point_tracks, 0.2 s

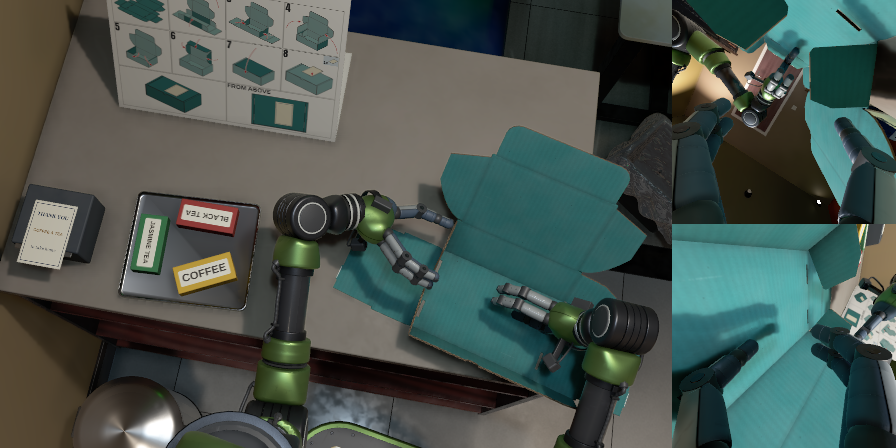R 302 142 1339, -70 -19 69, -53 -50 -68, 58, tips 0 -37 145, 12 38 147, -12 38 147. L 166 42 1287, 89 46 6, 31 -68 66, 115, tips 0 67 146, 12 -65 147, -12 -65 147. Base. Camera 1365, 0 -29 -96
0: (573.8, 325.2, 1.256)
1: (518.7, 315.0, 1.365)
2: (501.6, 295.5, 1.312)
3: (0.000, -0.037, 0.145)
4: (0.012, 0.038, 0.147)
5: (-0.012, 0.038, 0.147)
10: (371.2, 215.0, 1.280)
11: (444.0, 220.5, 1.331)
12: (425.8, 278.0, 1.242)
13: (0.000, 0.067, 0.146)
14: (0.012, -0.065, 0.147)
15: (-0.012, -0.065, 0.147)
base: (0.000, 0.000, 0.000)

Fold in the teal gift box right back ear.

0: (572.3, 326.9, 1.266)
1: (521.0, 321.0, 1.386)
2: (496.8, 292.8, 1.310)
3: (0.000, -0.071, 0.141)
4: (0.012, 0.038, 0.146)
5: (-0.012, 0.039, 0.146)
10: (382.9, 231.2, 1.282)
11: (459.8, 230.2, 1.319)
12: (432.9, 299.3, 1.264)
